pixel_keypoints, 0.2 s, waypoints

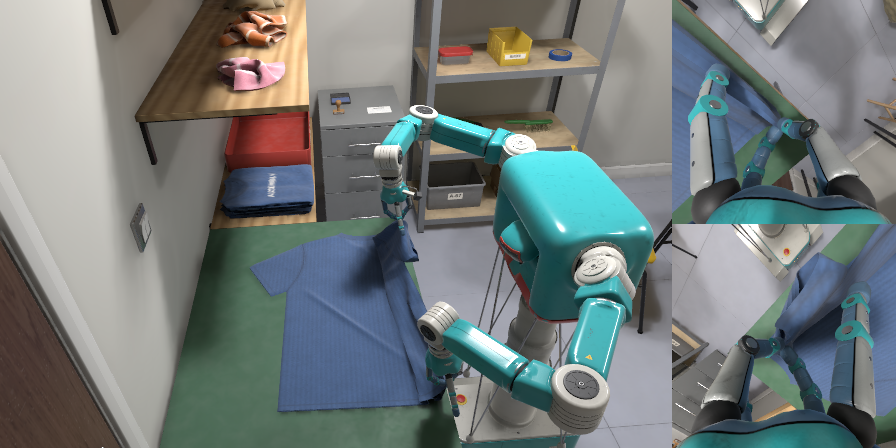R 192 -22 1541, 21 77 60, -98 20 10, 0, tips 0 -8 121, 83 0 119, 0 4 119, -83 0 119. L 265 374 1196, 22 77 60, 97 -21 -9, 0, tips 0 -1 121, 75 0 122, 0 -11 121, -84 0 118. Base. Camera 1112, -4 -79 -61

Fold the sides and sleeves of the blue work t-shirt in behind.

R555440500564487500558489500t500520486i501500498m500475479r498500498 L605686500614731500606734500t500479483i500500500m500529477r499500499 B491500500
